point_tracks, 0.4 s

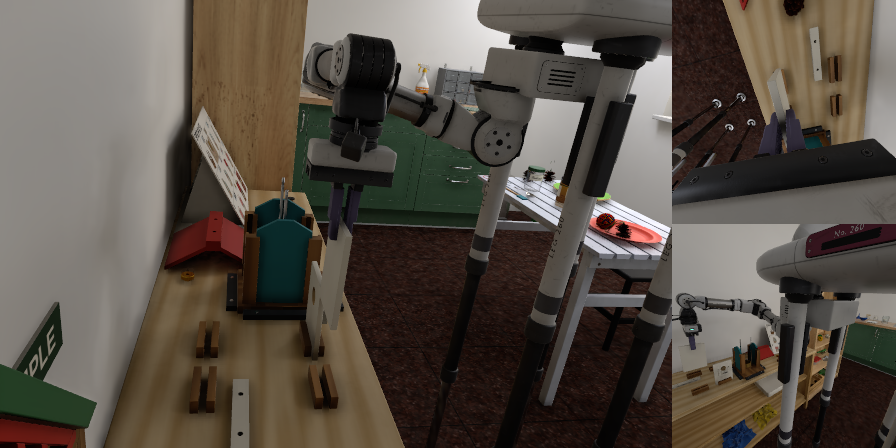R 6 9 709, -14 94 31, -97 -7 -22, 8. Base. Camera 528, 11 -93 -35
0: (352.0, 144.3, 0.671)
1: (348.7, 230.2, 0.712)
2: (329.2, 228.8, 0.706)
base: (0.000, 0.000, 0.000)

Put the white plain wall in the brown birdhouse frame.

0: (359.3, 74.7, 0.695)
1: (338.6, 161.1, 0.711)
2: (325.2, 156.7, 0.706)
